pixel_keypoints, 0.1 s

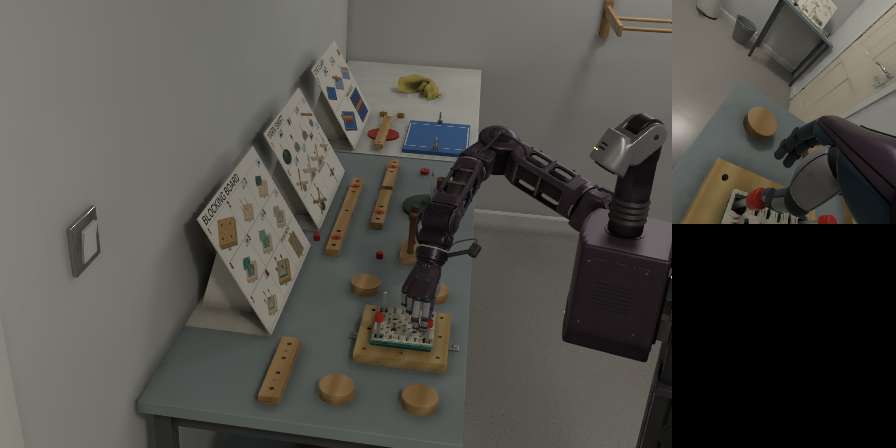R 176 191 1616, -2 88 47, -41 42 -81, 31, tips 13 18 104, 20 61 105, 5 61 105, -8 34 55, -18 33 50. Base. Camera 991, 3 -90 -44

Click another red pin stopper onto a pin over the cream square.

R594556506594624506585644503t500500500i500500500m500500500r500500499l500500500 B500500500
